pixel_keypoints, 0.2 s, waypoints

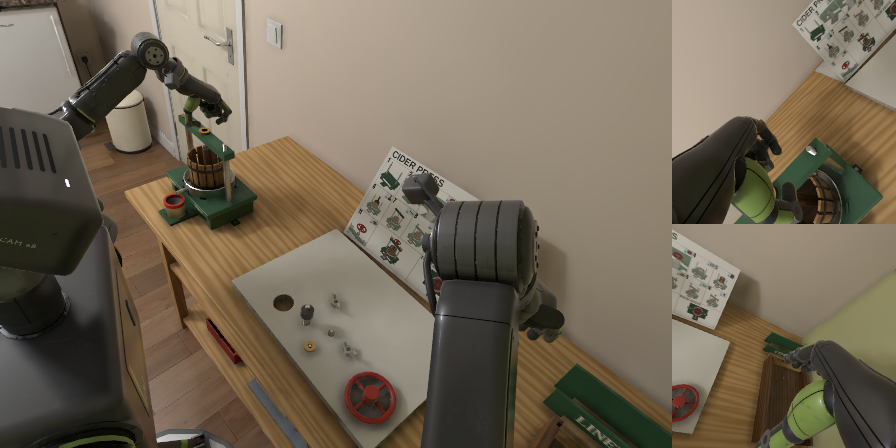R 174 127 478, -12 73 67, 90 -21 39, 96, tips 15 -12 123, 21 106 124, 4 106 125, -13 107 122, -28 104 102. L -331 -253 1039, -12 72 68, -87 25 -43, 22, tips 16 -21 106, 16 -73 108, 7 -44 74, -10 -40 66, -22 -39 60. Base. Camera 856, 12 -73 -67

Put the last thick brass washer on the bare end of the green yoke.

R687557500 L379312477376380480390377475t500500500i500500500m500500499r500500500l500500500 B500500500
